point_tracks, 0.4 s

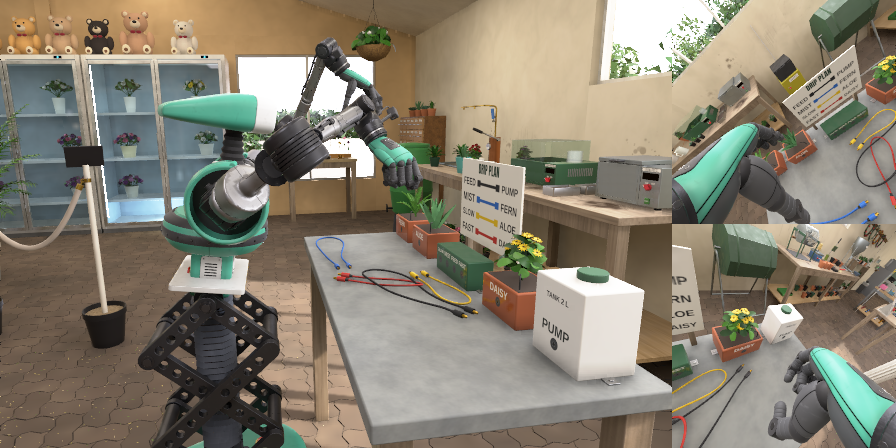R 162 -80 1136, 14 92 36, 67 18 -72, 17, tips 17 22 107, 18 66 108, 6 43 74, -10 40 66, -21 39 60. L 81 -360 1500, 2 98 21, -99 5 -14, 96, tips 15 12 123, 21 -106 124, 4 -106 125, -13 -107 122, -28 -104 102. Base. Camera 1324, -2 -98 -21
0: (397.4, 141.2, 1.092)
1: (396.0, 188.9, 1.149)
2: (407.8, 191.0, 1.122)
3: (0.017, 0.022, 0.107)
4: (0.018, 0.066, 0.108)
5: (0.006, 0.043, 0.074)
6: (-0.010, 0.040, 0.066)
7: (-0.021, 0.039, 0.060)
10: (359.7, 71.4, 1.475)
11: (342.3, 110.9, 1.492)
12: (377.9, 110.2, 1.508)
13: (0.015, 0.012, 0.123)
14: (0.021, -0.106, 0.124)
15: (0.004, -0.106, 0.125)
16: (-0.013, -0.107, 0.122)
17: (-0.028, -0.104, 0.102)
base: (0.000, 0.000, 0.000)

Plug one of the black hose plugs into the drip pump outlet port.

0: (400.4, 164.2, 1.104)
1: (405.4, 209.5, 1.160)
2: (412.6, 212.4, 1.133)
3: (0.018, 0.028, 0.107)
4: (0.018, 0.067, 0.108)
5: (0.006, 0.043, 0.073)
7: (-0.021, 0.040, 0.059)
10: (360.0, 71.5, 1.475)
11: (342.5, 111.0, 1.492)
12: (378.1, 110.3, 1.508)
